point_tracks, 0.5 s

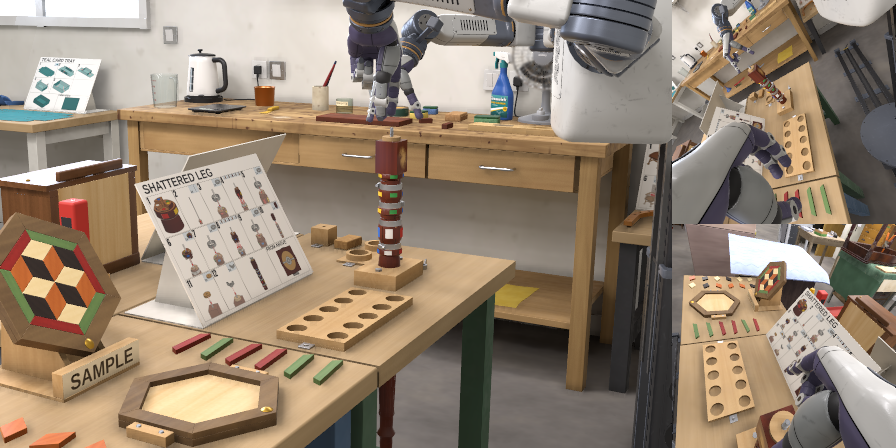R 123 -231 1993, 14 98 -13, -93 9 -36, 69, tips 16 -11 123, 15 103 125, 6 43 74, -10 40 66, -21 39 59. L 71 -166 1357, -1 97 23, -17 23 -96, 31, tips 13 -24 124, 21 -74 125, 4 -67 125, -10 -42 57, -22 -41 51. Base. Camera 587, 0 -97 -23
0: (384.4, 59.9, 2.008)
1: (411.9, 113.2, 2.009)
2: (373.6, 115.2, 1.977)
3: (0.016, -0.011, 0.123)
4: (0.015, 0.103, 0.125)
5: (0.006, 0.043, 0.074)
6: (-0.010, 0.040, 0.066)
7: (-0.021, 0.039, 0.059)
10: (385.9, 23.0, 1.329)
11: (382.3, 109.9, 1.333)
12: (386.4, 106.1, 1.381)
13: (0.013, -0.024, 0.124)
14: (0.021, -0.074, 0.125)
15: (0.004, -0.067, 0.125)
16: (-0.010, -0.042, 0.057)
17: (-0.022, -0.041, 0.051)
base: (0.000, 0.000, 0.000)

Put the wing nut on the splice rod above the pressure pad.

0: (384.0, 58.0, 2.020)
1: (406.8, 111.3, 2.017)
2: (377.1, 112.8, 1.993)
3: (0.015, 0.004, 0.124)
4: (0.016, 0.091, 0.126)
10: (385.8, 22.9, 1.329)
11: (382.2, 109.8, 1.332)
12: (386.3, 106.0, 1.382)
16: (-0.010, -0.043, 0.057)
17: (-0.021, -0.041, 0.052)
